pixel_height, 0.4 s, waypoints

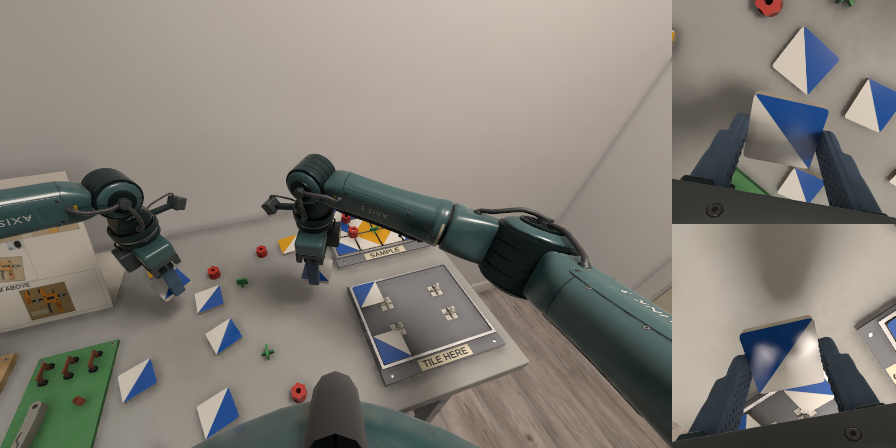R -38 454 372, 0 100 1, 13 0 99, 55. L -326 460 341, 0 100 0, 79 0 -61, 55. Base. Head 0 42. Camera 574, 0 67 74, 100 0 0

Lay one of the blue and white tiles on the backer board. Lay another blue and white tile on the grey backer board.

R372257120499549500490 L224282115500470500490 B500500500 E500500
